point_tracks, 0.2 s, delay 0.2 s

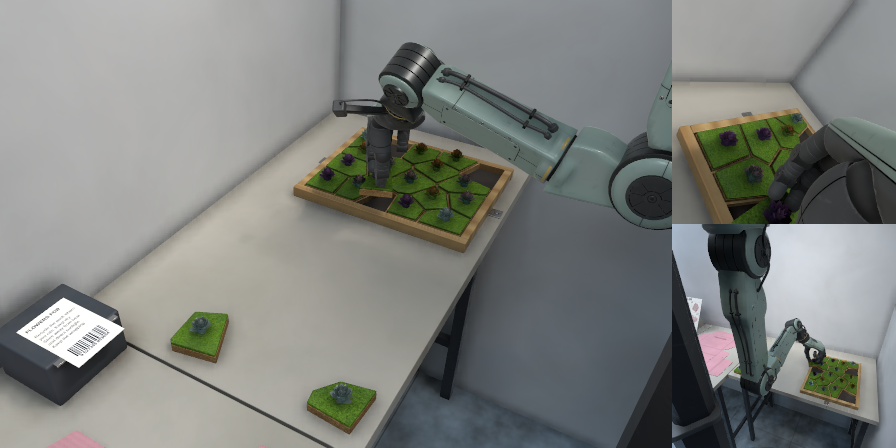R 78 -94 1093, -2 80 59, 0 -60 80, 25, tips 20 34 149, 31 78 150, 8 78 150, -14 51 69. Base. Camera 671, 2 -80 -59
0: (384.1, 107.3, 1.021)
1: (380.2, 176.5, 1.074)
2: (378.6, 162.9, 1.111)
3: (0.020, 0.034, 0.149)
4: (0.031, 0.078, 0.150)
5: (0.008, 0.078, 0.150)
6: (-0.014, 0.051, 0.069)
base: (0.000, 0.000, 0.000)

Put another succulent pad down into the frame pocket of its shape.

0: (384.9, 104.7, 1.043)
1: (377.6, 170.1, 1.103)
2: (383.2, 162.1, 1.126)
3: (0.020, 0.040, 0.147)
4: (0.031, 0.074, 0.149)
5: (0.008, 0.076, 0.149)
